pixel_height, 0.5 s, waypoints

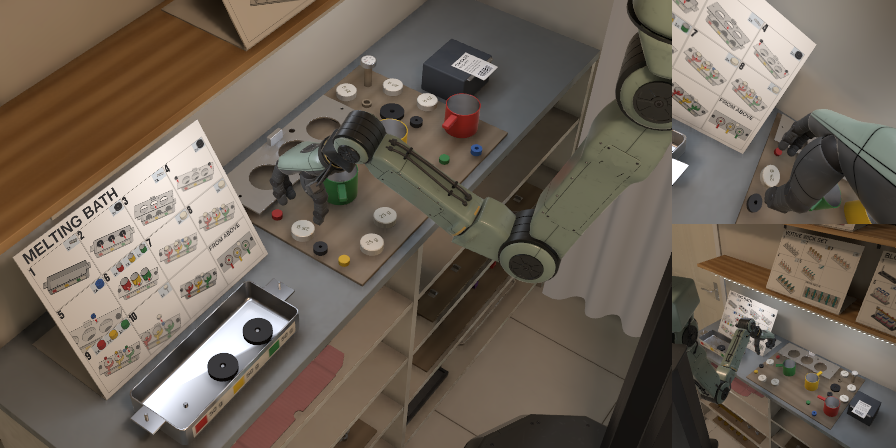R -63 1302 1287, 0 100 -1, -71 1 70, 63, tips 19 15 149, 31 97 150, 9 98 150, -14 49 79. Base. Camera 1422, 0 72 69, 100 0 0

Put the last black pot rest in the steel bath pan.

R347139119500465500501t500500500i500500500m500500500r500500500 B500500500
